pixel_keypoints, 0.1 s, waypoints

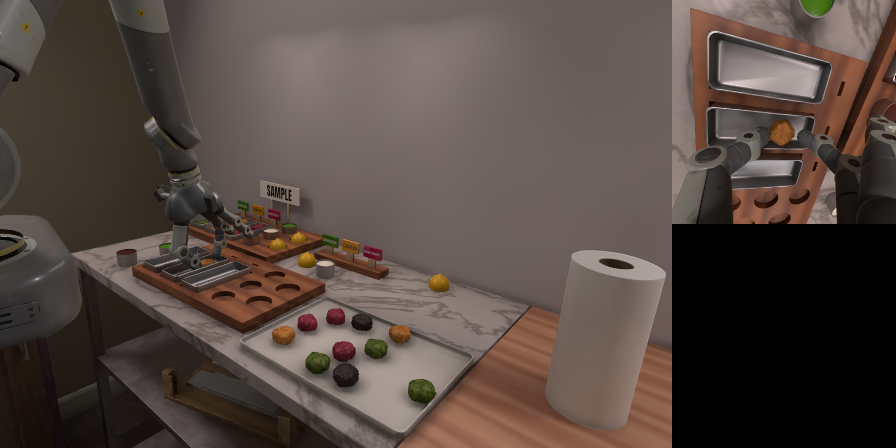R -285 70 950, 9 88 46, 50 -44 75, 36, tips 0 -31 176, 30 112 168, 0 28 178, -30 112 167. Base. Camera 392, 3 -96 -28

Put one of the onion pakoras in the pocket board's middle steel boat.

R360472508364554509384532512t500500500i500508493m500500500r500512491 B500500500
